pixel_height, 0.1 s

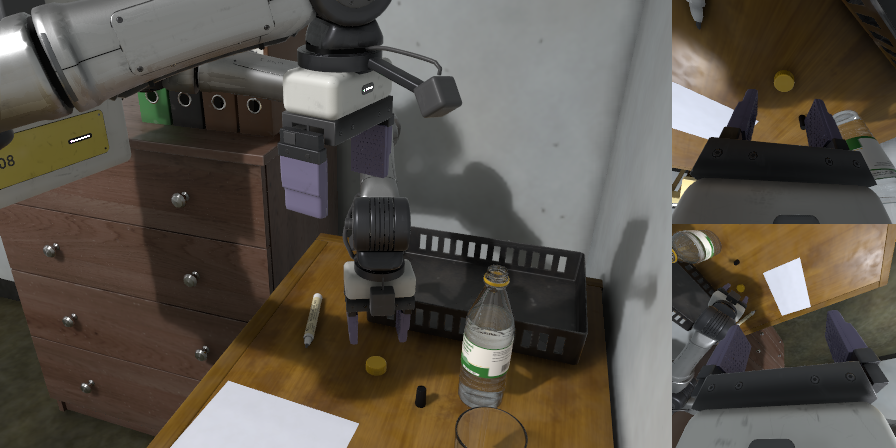R 2 206 489, 0 100 0, -55 0 -84, 94. L 57 527 688, 0 100 0, 100 0 6, 60. Base. Camera 602, 0 46 89, 100 1 0

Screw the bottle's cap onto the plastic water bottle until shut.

R339178397 L376332068500493500500 B500500500
